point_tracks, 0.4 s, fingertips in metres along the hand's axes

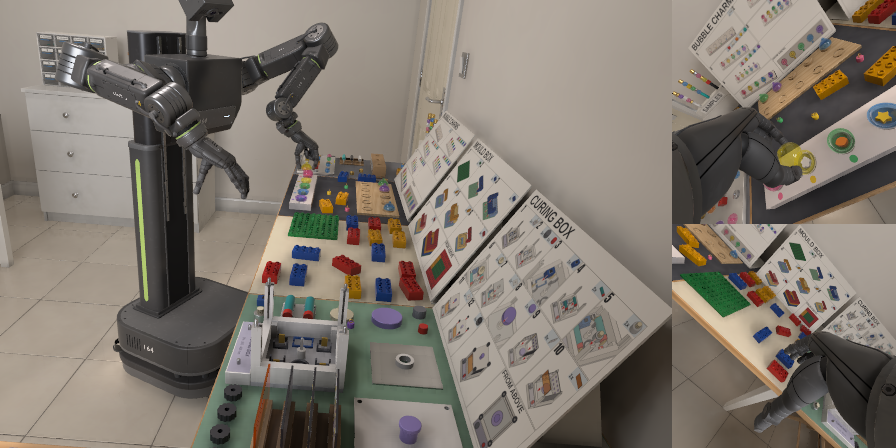R -244 -70 1083, -7 93 36, 100 5 8, 81, tips 13 -10 103, 18 89 104, 3 90 105, -11 90 102, -24 88 86. L -95 -189 1673, -8 93 36, -99 -4 -12, 20, tips 13 -16 104, 13 -59 105, 5 -37 55, -8 -35 49, -18 -35 44. Base. Camera 515, 8 -93 -36
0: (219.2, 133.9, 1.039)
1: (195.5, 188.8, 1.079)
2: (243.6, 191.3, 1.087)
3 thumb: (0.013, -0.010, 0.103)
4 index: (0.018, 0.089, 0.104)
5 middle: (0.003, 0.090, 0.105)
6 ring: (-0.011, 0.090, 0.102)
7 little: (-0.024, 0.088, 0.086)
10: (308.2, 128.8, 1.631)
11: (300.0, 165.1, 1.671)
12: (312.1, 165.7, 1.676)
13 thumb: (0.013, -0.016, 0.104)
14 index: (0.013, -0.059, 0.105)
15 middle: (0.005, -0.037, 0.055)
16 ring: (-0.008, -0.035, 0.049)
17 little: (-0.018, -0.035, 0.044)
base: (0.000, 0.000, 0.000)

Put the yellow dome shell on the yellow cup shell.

0: (219.1, 133.9, 1.039)
1: (195.4, 188.9, 1.079)
2: (243.5, 191.3, 1.087)
10: (308.4, 131.3, 1.633)
11: (302.5, 167.5, 1.675)
12: (309.9, 167.9, 1.678)
13 thumb: (0.013, -0.023, 0.103)
14 index: (0.013, -0.053, 0.104)
17 little: (-0.018, -0.034, 0.045)
